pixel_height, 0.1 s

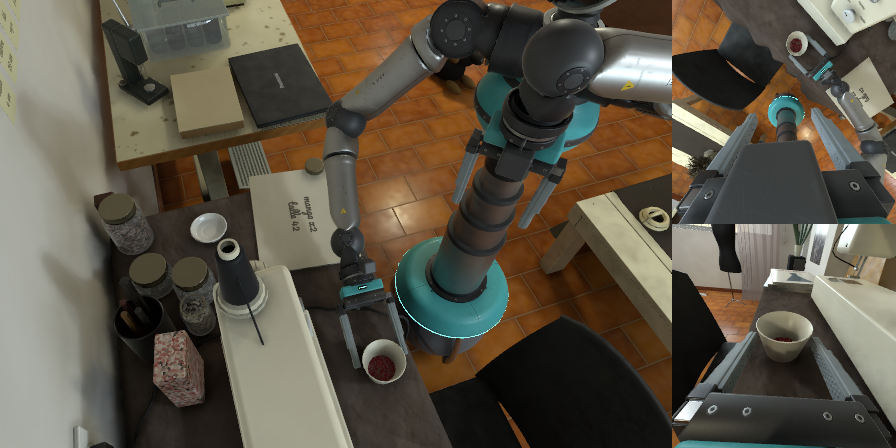R 102 865 313, 26 26 -93, -96 0 -27, 80. L 219 500 386, 0 100 0, -90 0 44, 80. Camera 895, 2 82 58, 100 -2 0

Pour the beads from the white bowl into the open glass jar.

R381361027500500500500
